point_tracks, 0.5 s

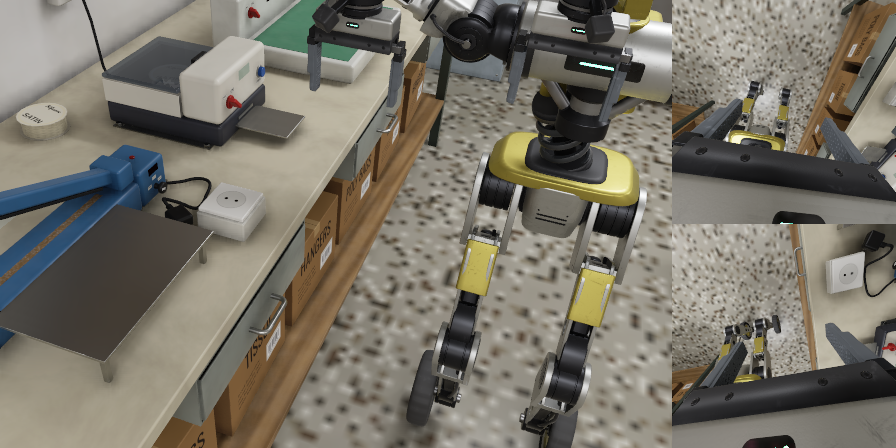R 25 -200 986, -5 79 61, -94 -25 24, 110. L 296 -163 885, -5 79 61, -94 -25 24, 110. Camera 1589, 5 -79 -61
0: (357.9, 8.7, 0.912)
1: (394.1, 97.1, 0.970)
2: (311.3, 79.7, 1.001)
10: (582.4, 12.2, 0.811)
11: (508.3, 90.9, 0.900)
12: (607.7, 110.6, 0.870)

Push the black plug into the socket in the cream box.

0: (355.3, 42.9, 0.942)
1: (390.6, 126.7, 1.001)
2: (310.4, 109.0, 1.032)
10: (571.5, 50.6, 0.842)
11: (500.9, 123.0, 0.931)
12: (596.7, 143.2, 0.900)
